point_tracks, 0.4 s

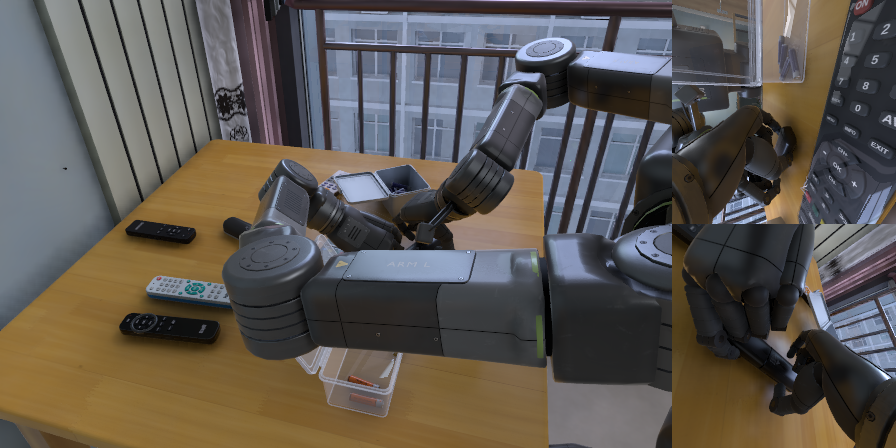R 158 41 911, 21 68 70, -69 -40 60, 28, tips 16 17 106, 16 77 108, 6 44 73, -10 41 63, -22 40 57. L 91 72 866, 52 35 77, -66 -40 63, 13, tips 13 -33 122, 14 -77 123, 6 -45 63, -10 -43 56, -22 -42 51. Base. Camera 573, -5 -82 -58
0: (417.7, 197.8, 0.827)
1: (435.5, 252.5, 0.897)
2: (414.0, 240.8, 0.926)
3: (0.016, 0.017, 0.106)
4: (0.016, 0.077, 0.108)
5: (0.006, 0.044, 0.073)
6: (-0.010, 0.041, 0.063)
7: (-0.022, 0.040, 0.057)
10: (353.8, 242.6, 0.773)
11: (382.2, 261.5, 0.877)
12: (396.7, 270.5, 0.856)
13: (0.013, -0.033, 0.122)
14: (0.014, -0.077, 0.123)
15: (0.006, -0.045, 0.063)
16: (-0.010, -0.043, 0.056)
17: (-0.022, -0.042, 0.051)
base: (0.000, 0.000, 0.000)

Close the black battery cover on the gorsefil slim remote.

0: (417.4, 191.2, 0.821)
1: (435.5, 246.9, 0.890)
2: (413.7, 235.3, 0.919)
4: (0.016, 0.076, 0.108)
6: (-0.010, 0.040, 0.066)
7: (-0.021, 0.039, 0.060)
10: (354.5, 245.2, 0.776)
11: (385.3, 265.8, 0.875)
12: (394.0, 271.3, 0.863)
13: (0.020, -0.072, 0.101)
14: (0.026, -0.020, 0.094)
16: (-0.010, -0.042, 0.056)
